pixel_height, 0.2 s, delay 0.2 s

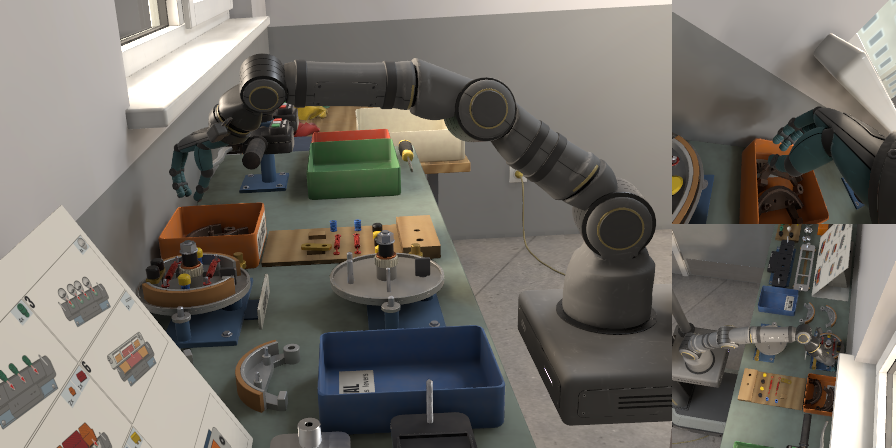R -239 325 1089, -19 98 0, -81 -16 56, 14, tips 12 26 104, 21 53 106, 6 53 106. Base. Camera 463, -2 34 94, 100 5 0

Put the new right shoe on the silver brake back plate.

R190191138500500500499t500500500i500500500m500500500 B504619501
